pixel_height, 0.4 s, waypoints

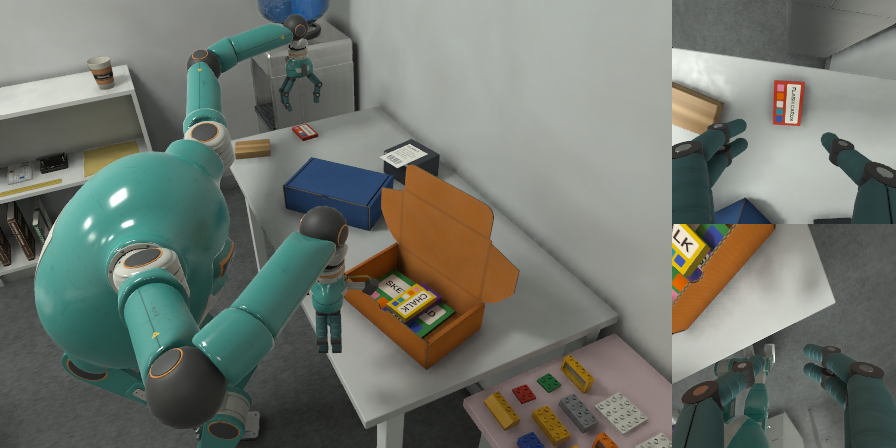R -40 733 626, 0 100 0, -1 0 -100, 42, tips 0 -30 146, 12 29 147, -12 29 146. L -140 733 1578, 0 100 -2, 88 1 47, 81, tips 0 50 145, 12 -48 146, -12 -48 146. Base. Camera 855, -3 62 79, 100 4 0

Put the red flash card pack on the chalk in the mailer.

R330331121500500500501t500500499i500500500m500500500 L305123046501501500498t500499500i500501500m500501500 B500500500
